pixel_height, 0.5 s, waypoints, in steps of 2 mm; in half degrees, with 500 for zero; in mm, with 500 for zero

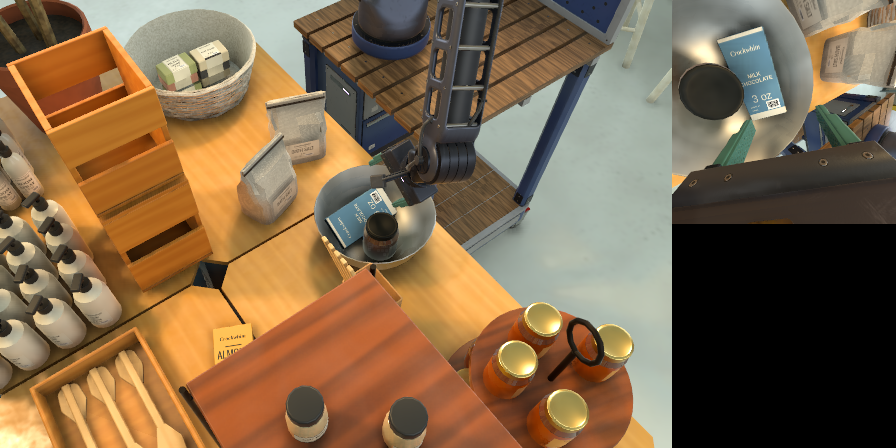R 103 878 706, -34 83 45, -50 -56 66, 85. Camera 1758, 0 82 57, 100 0 0

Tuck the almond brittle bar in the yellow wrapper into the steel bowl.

R341203457486465485513
